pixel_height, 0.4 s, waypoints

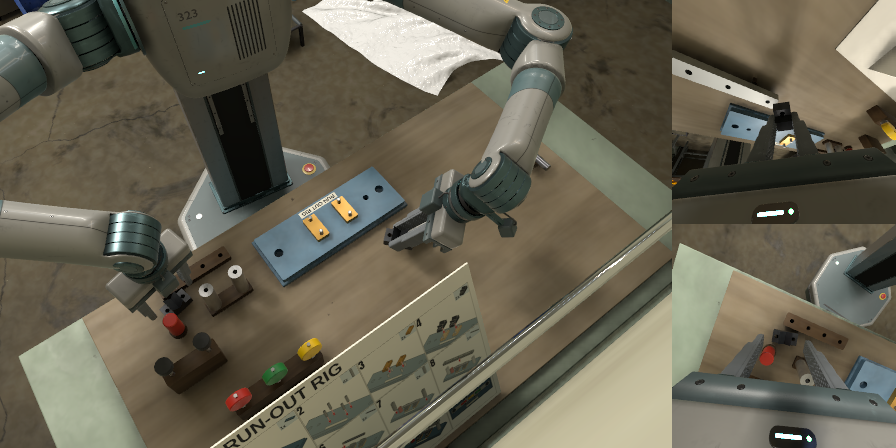R -336 896 374, -13 99 10, 63 0 78, 74. L 87 892 485, -51 85 13, -25 0 -97, 28. Base. Camera 977, -3 87 50, 100 4 0

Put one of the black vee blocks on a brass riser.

R167294081 L359204097500555500490 B500500500
